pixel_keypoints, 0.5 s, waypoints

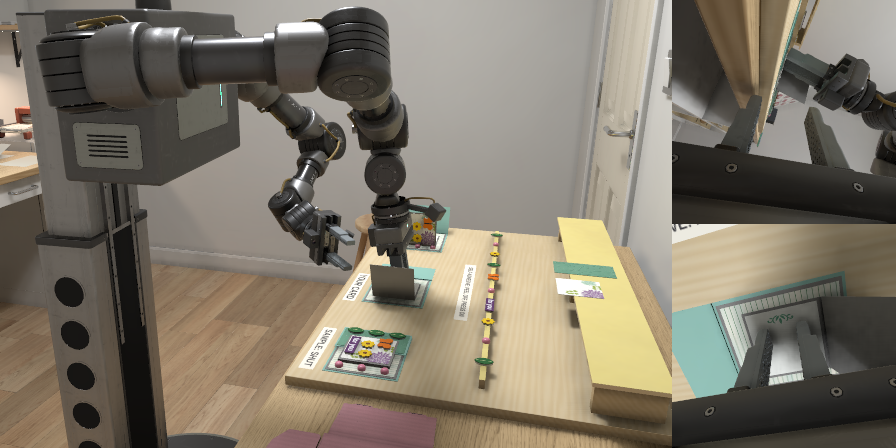R 122 107 1128, 17 95 25, -27 29 -92, 26. L 22 61 1268, 48 33 -81, 10 -94 -33, 45. Base. Camera 474, 0 -95 -30

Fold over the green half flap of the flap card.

R541492506553578506549592506 L483513500511521500508564500
